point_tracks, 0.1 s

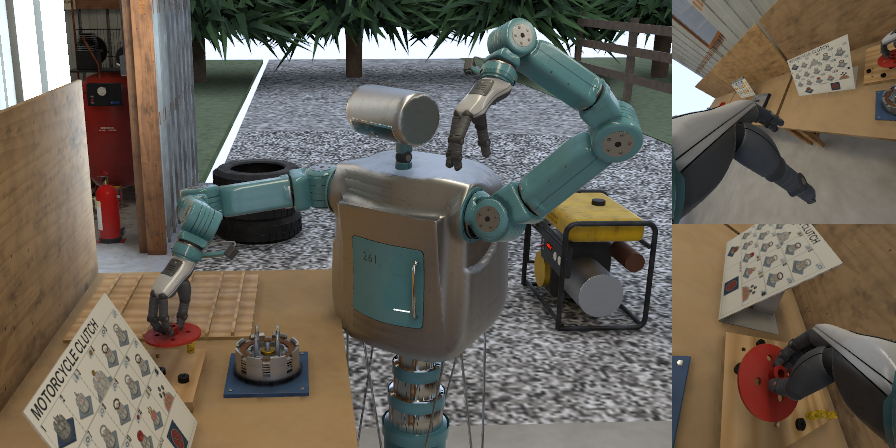R -330 207 1619, -1 96 28, -60 22 -77, 17, tips 15 29 125, 24 61 125, 7 62 125. L 238 -120 1422, 0 96 28, 63 -22 75, 96, tips 15 12 123, 21 -106 124, 4 -106 125. Base. Camera 776, 0 -96 -28
0: (168.5, 269.2, 1.585)
1: (178.5, 322.5, 1.633)
2: (164.5, 328.3, 1.604)
3: (0.015, 0.029, 0.125)
4: (0.024, 0.061, 0.125)
5: (0.007, 0.062, 0.125)
10: (472.1, 87.0, 1.389)
11: (485.0, 150.2, 1.466)
12: (452.1, 160.5, 1.379)
13: (0.015, 0.012, 0.123)
14: (0.021, -0.106, 0.124)
15: (0.004, -0.106, 0.125)
base: (0.000, 0.000, 0.000)

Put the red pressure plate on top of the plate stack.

0: (190.6, 265.1, 1.590)
1: (197.0, 319.1, 1.634)
2: (190.2, 323.0, 1.615)
3: (0.016, 0.045, 0.120)
4: (0.022, 0.055, 0.123)
5: (0.006, 0.053, 0.122)
10: (472.2, 86.8, 1.389)
11: (485.1, 150.0, 1.466)
12: (452.2, 160.2, 1.379)
